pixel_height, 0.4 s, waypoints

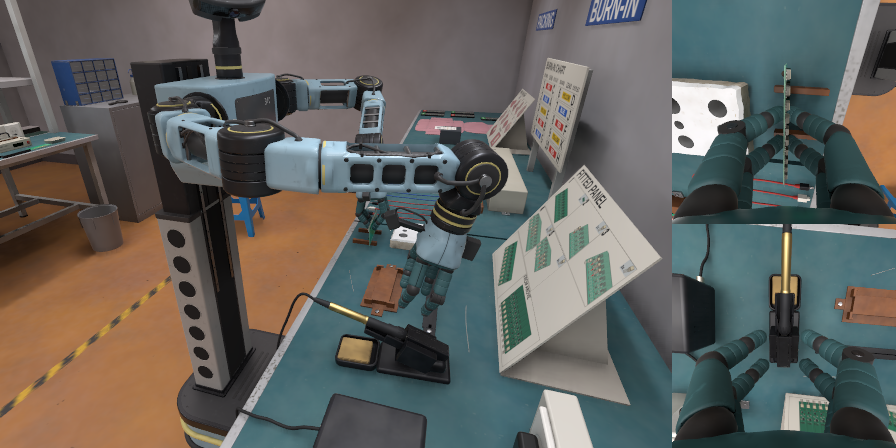R 126 370 494, -26 96 5, 19 0 98, 35, tips 19 -26 131, 19 25 131, -19 25 131, -19 -25 131. L 104 470 961, 9 100 -3, -96 9 25, 0, tips 19 7 130, 19 -5 130, -19 -5 130, -19 7 130. Base. Camera 523, 0 44 90, 100 1 0

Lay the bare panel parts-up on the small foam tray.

R415293153500500500499t500500500i500500500m500500500r500500500 L373220059t500494497i500508496m500509496r500491496 B500500500
